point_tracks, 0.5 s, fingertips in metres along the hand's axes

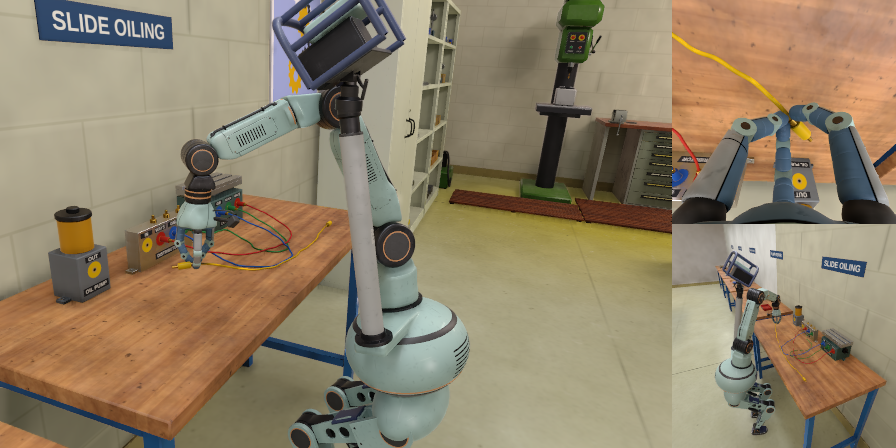R -337 89 1149, -12 95 29, -65 15 -74, 3, tips 0 -2 146, 15 7 145, -9 4 146. Base. Camera 575, 5 -95 -32
0: (196.3, 212.1, 1.114)
1: (198.6, 259.0, 1.157)
2: (190.2, 260.9, 1.140)
3 thumb: (0.000, -0.002, 0.146)
4 index: (0.015, 0.007, 0.145)
5 middle: (-0.009, 0.004, 0.146)
base: (0.000, 0.000, 0.000)

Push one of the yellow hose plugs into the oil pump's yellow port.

0: (164.1, 212.8, 1.094)
1: (167.2, 260.4, 1.137)
2: (158.3, 261.1, 1.127)
3 thumb: (0.000, 0.005, 0.141)
4 index: (0.006, 0.003, 0.141)
5 middle: (0.001, -0.001, 0.140)
